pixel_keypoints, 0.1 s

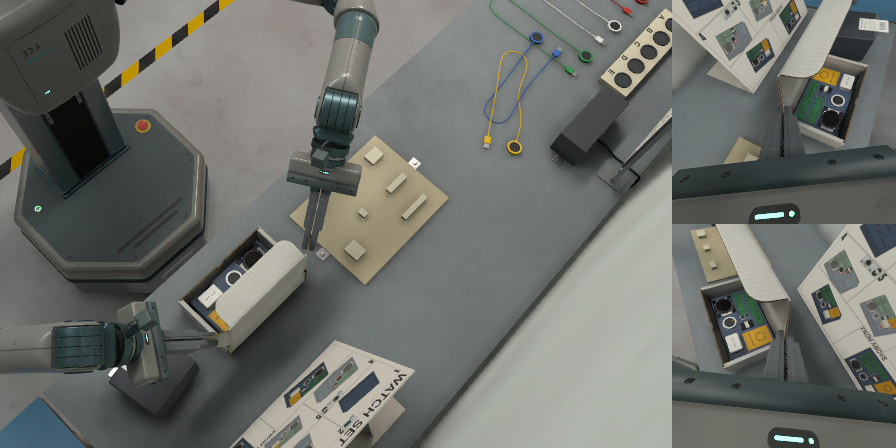R -227 208 1254, 61 10 79, 27 91 -32, 2. L -50 34 1338, -21 89 39, -98 -22 -2, 2. Base. Camera 1395, 8 -37 -93

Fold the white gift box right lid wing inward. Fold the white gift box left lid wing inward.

R317652508372659502372672503 L470437498464525499472525500 B500500500
